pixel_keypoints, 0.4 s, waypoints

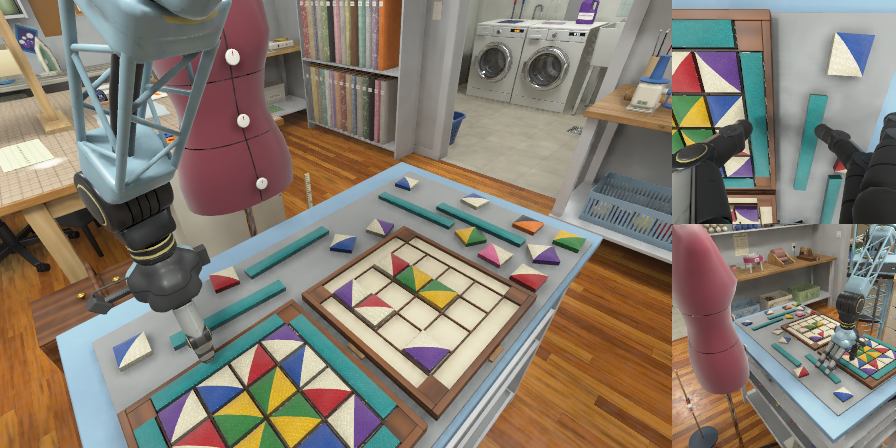R -248 182 590, 5 81 58, -63 -43 65, 85, tips 0 -55 176, 30 125 157, 0 53 178, -30 122 160. Base. Camera 563, -5 -81 -58

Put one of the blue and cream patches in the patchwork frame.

R261599546298698539285640541t500499500i500500500m500500500r500503497 B500500500
